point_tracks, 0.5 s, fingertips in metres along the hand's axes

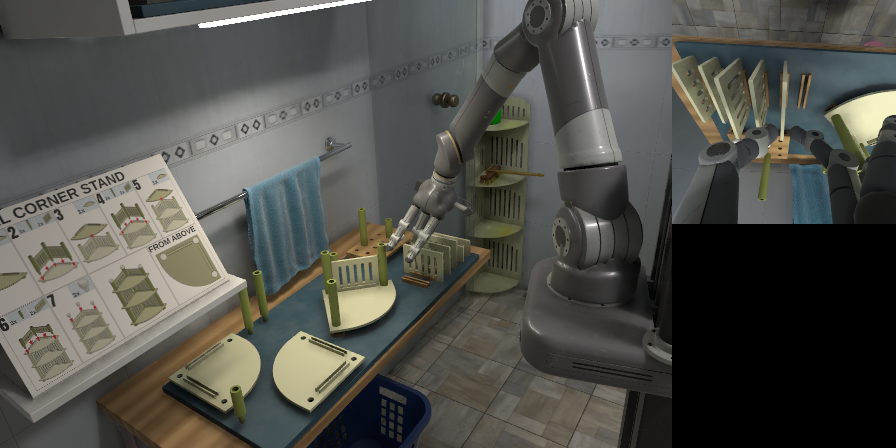R 235 33 1458, -18 78 59, -61 38 -69, 15, tips 0 -20 176, 30 124 157, 0 18 178, -30 123 159. Base. Camera 802, -9 -90 -42
0: (435.0, 199.3, 1.387)
1: (425.2, 232.8, 1.470)
2: (418.7, 237.9, 1.446)
3 thumb: (0.000, -0.020, 0.176)
4 index: (0.030, 0.124, 0.157)
5 middle: (0.000, 0.018, 0.178)
6 ring: (-0.030, 0.123, 0.159)
base: (0.000, 0.000, 0.000)

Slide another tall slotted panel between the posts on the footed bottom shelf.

0: (434.8, 212.0, 1.401)
1: (425.2, 244.5, 1.485)
2: (418.8, 249.8, 1.460)
5 middle: (0.000, 0.017, 0.178)
6 ring: (-0.030, 0.125, 0.156)
